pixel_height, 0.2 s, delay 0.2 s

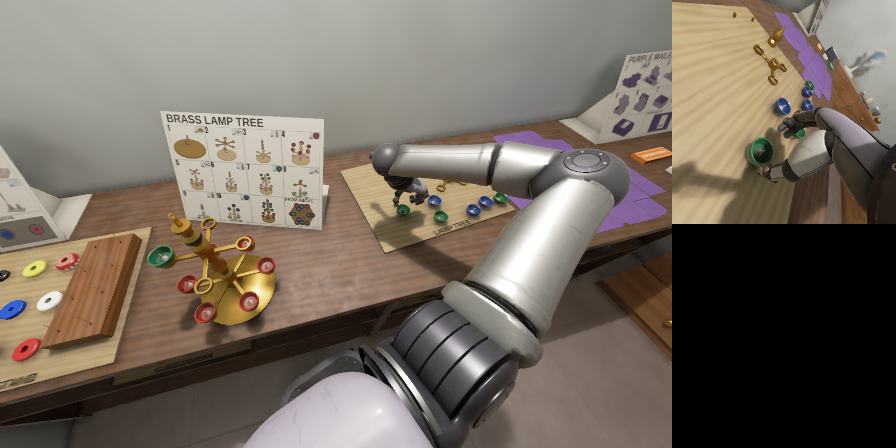R 205 490 435, 0 100 0, 98 0 22, 51, tips 13 8 105, 20 71 106, 5 71 105, -8 34 55. Base. Head -31 54. Camera 556, 0 81 59, 100 0 0

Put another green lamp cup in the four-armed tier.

R404204052500500500491t500505500i500495500m500495500r500500500
